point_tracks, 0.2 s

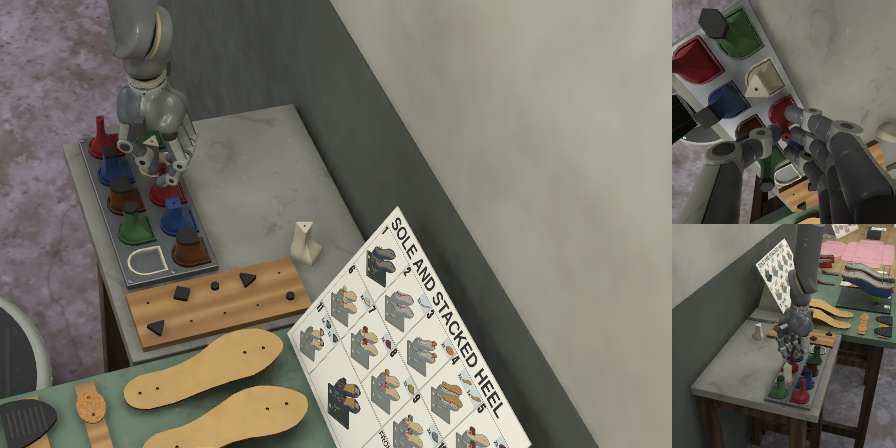R -297 -101 1858, 0 68 73, 98 14 -12, 9, tips 0 -15 176, 30 9 177, 0 17 178, -30 11 177. Base. Camera 1437, 12 -66 -74
0: (151.3, 110.0, 1.770)
1: (151.7, 162.4, 1.860)
2: (168.1, 164.6, 1.856)
3: (0.000, -0.015, 0.176)
4: (0.030, 0.009, 0.177)
5: (0.000, 0.017, 0.178)
6: (-0.030, 0.011, 0.177)
base: (0.000, 0.000, 0.000)

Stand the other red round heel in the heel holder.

0: (151.5, 110.5, 1.771)
1: (154.3, 163.3, 1.860)
2: (165.7, 164.8, 1.858)
3: (0.000, -0.015, 0.175)
4: (0.030, 0.010, 0.177)
5: (0.000, 0.016, 0.178)
6: (-0.030, 0.012, 0.177)
